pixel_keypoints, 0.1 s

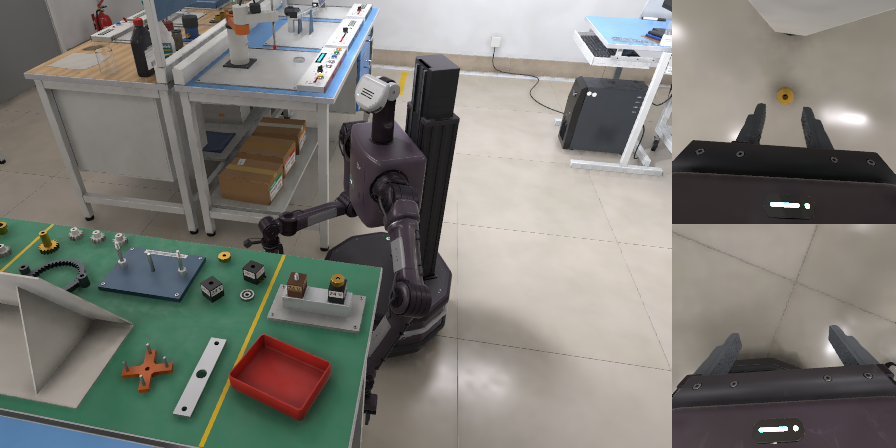R -248 181 1955, 0 80 60, -25 -58 78, 110. L 75 647 1641, 0 80 59, -99 -10 13, 44. Base. Camera 1560, 1 -80 -59

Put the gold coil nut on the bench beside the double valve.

R434531500 L523759502512789502531793502 B500500500
